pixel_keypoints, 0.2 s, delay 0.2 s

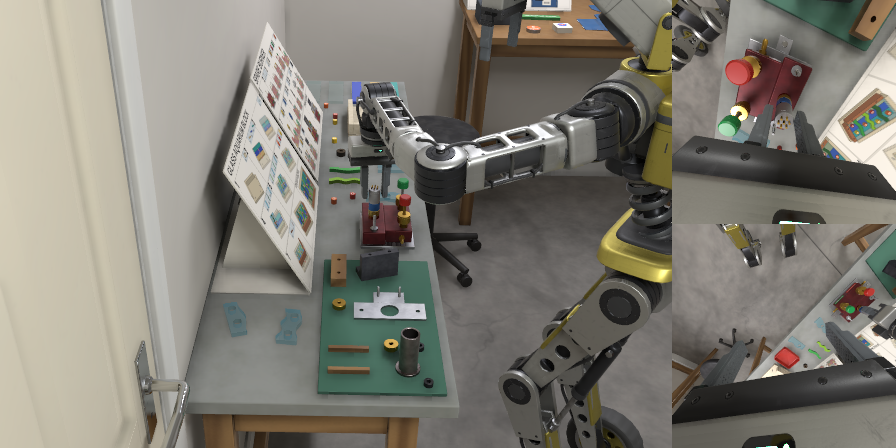R 343 -371 1617, -1 85 52, -62 40 -67, 110. L 81 -69 1620, -1 85 52, -99 6 -11, 31. Camera 889, 1 -85 -52

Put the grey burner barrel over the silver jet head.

L540360493
